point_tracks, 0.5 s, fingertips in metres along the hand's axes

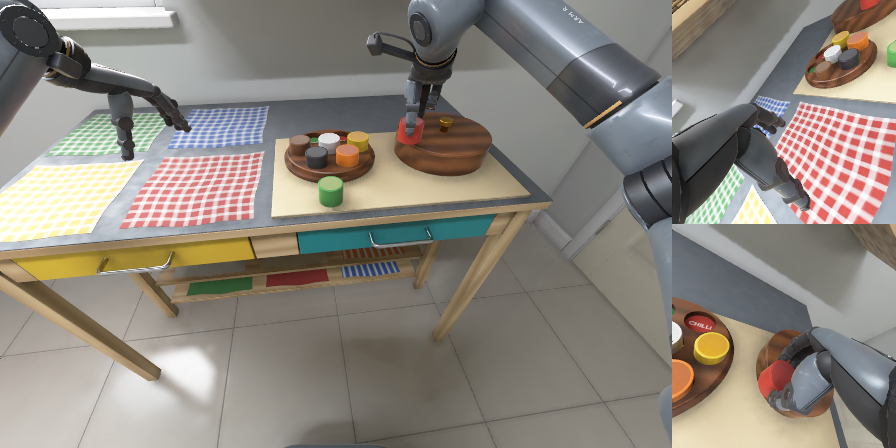R 159 -213 571, 0 72 70, 33 -66 68, 42, tips 17 17 123, 26 76 125, 6 76 124, -14 42 56. L -332 -159 504, 0 71 71, -42 65 -64, 96, tips 17 13 122, 29 -106 123, 6 -107 125, -18 -107 121. Base. Head 0 45. Camera 1150, 0 -71 -71
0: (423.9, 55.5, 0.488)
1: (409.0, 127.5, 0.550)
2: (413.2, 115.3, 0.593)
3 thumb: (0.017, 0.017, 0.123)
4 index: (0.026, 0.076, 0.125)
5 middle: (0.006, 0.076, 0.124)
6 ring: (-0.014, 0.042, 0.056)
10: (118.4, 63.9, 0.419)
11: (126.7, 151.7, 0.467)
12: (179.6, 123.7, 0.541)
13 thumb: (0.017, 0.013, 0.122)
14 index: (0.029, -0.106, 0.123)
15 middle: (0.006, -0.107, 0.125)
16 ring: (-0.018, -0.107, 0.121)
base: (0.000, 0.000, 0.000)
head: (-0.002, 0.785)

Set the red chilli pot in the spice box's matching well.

0: (378.8, 48.7, 0.523)
1: (373.0, 115.9, 0.590)
2: (373.1, 107.1, 0.624)
3 thumb: (0.018, 0.032, 0.121)
4 index: (0.025, 0.067, 0.123)
5 middle: (0.006, 0.068, 0.122)
6 ring: (-0.013, 0.042, 0.056)
10: (118.2, 64.0, 0.419)
11: (126.6, 151.7, 0.467)
12: (179.5, 123.7, 0.541)
head: (0.000, 0.785)
